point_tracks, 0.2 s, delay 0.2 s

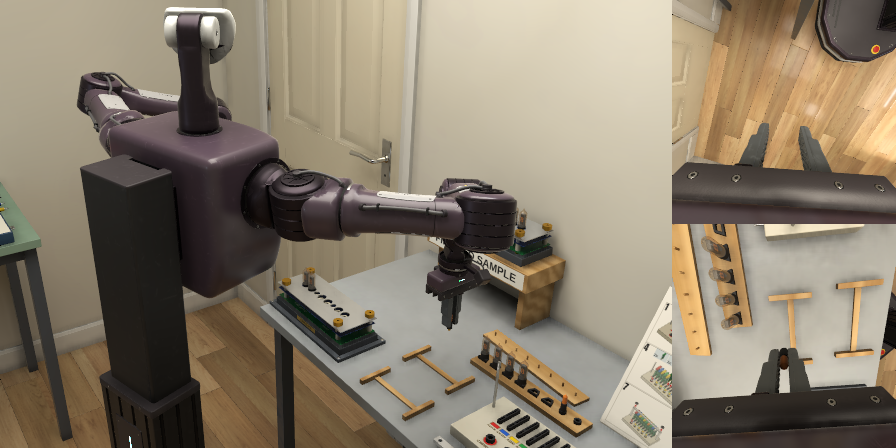R 244 203 1485, 0 91 42, -82 24 -52, 10. L -312 -26 1898, -1 91 42, -62 32 -71, 36. Base. Camera 1741, 1 -91 -42
0: (453.2, 268.6, 1.435)
1: (454.2, 316.0, 1.492)
2: (444.0, 320.3, 1.477)
10: (218.1, 172.1, 1.847)
11: (213.0, 216.5, 1.878)
12: (228.1, 210.2, 1.917)
base: (0.000, 0.000, 0.000)

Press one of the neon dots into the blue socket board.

0: (413.6, 250.7, 1.486)
1: (414.2, 297.7, 1.542)
2: (407.3, 300.4, 1.531)
10: (217.9, 172.1, 1.847)
11: (212.9, 216.5, 1.878)
12: (228.0, 210.2, 1.918)
